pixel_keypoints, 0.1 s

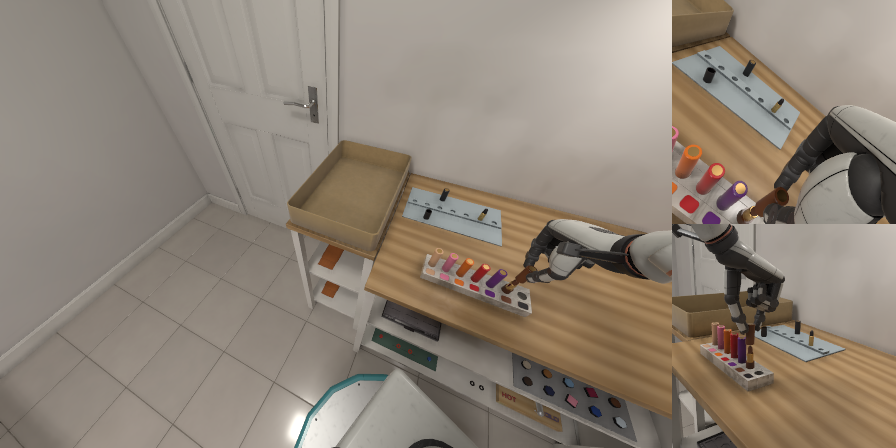R 461 106 534, 1 65 76, 34 -72 61, 5, tips 22 48 176, 22 85 178, 9 64 89, -15 60 79, -31 60 72. Base. Camera 611, 0 -66 -75

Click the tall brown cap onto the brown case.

R734521499694571506693562497t501519494i503481493m500500500r500501500l501500500 B500500500
